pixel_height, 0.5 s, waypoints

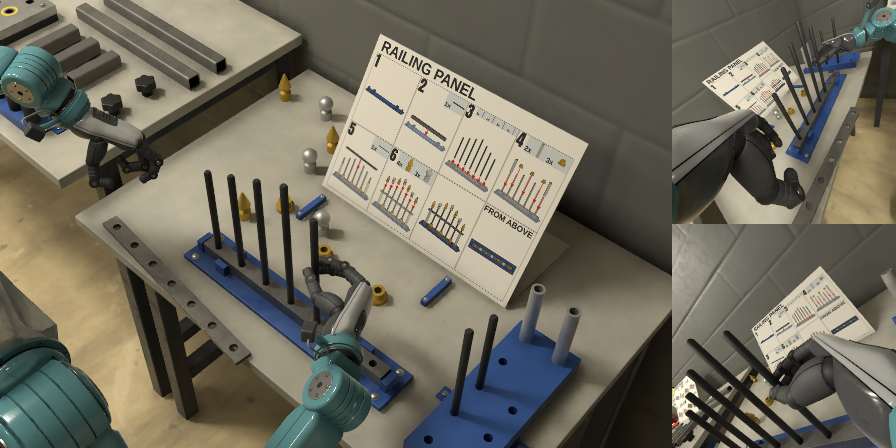R -29 955 813, -57 11 81, 82 0 58, 7, tips 15 35 125, 23 56 125, 5 57 126. L -334 946 982, 6 97 -25, -98 0 -21, 23, tips 17 -20 107, 16 -74 108, 6 -43 74. Base. Camera 1117, 0 73 69, 100 0 0

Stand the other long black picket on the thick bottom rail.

R318270161500497500511t500493500i500507500m500507500 L127185171500500500499t500501500i500500501m500500500 B500500500
